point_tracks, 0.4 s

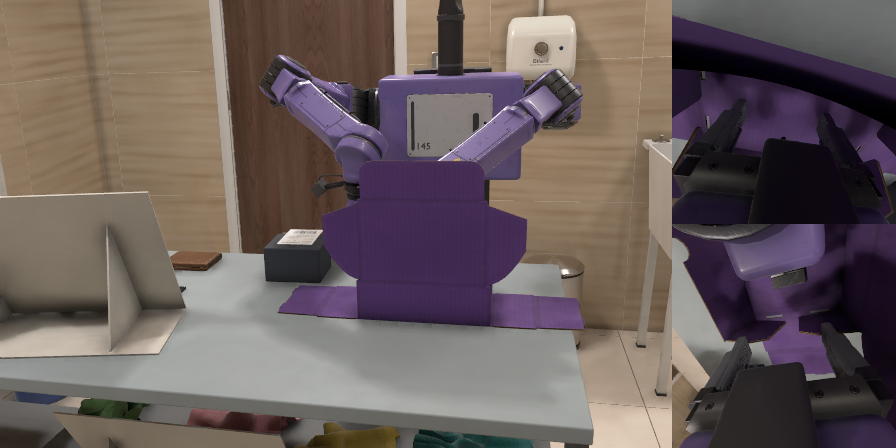R 59 62 1295, 7 92 38, -22 38 -90, 94. L 183 140 1272, 4 96 26, -98 -1 19, 94. Base. Camera 493, -4 -96 -26
0: (362.9, 195.9, 1.250)
1: (371.6, 243.4, 1.346)
2: (360.8, 269.2, 1.244)
10: (433.7, 236.5, 1.240)
11: (403.3, 298.1, 1.282)
12: (465.5, 299.7, 1.261)
base: (0.000, 0.000, 0.000)

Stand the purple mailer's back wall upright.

0: (363.0, 204.5, 1.260)
1: (369.1, 260.3, 1.329)
2: (360.4, 274.1, 1.250)
10: (433.1, 240.0, 1.241)
11: (403.9, 302.0, 1.282)
12: (466.2, 302.4, 1.261)
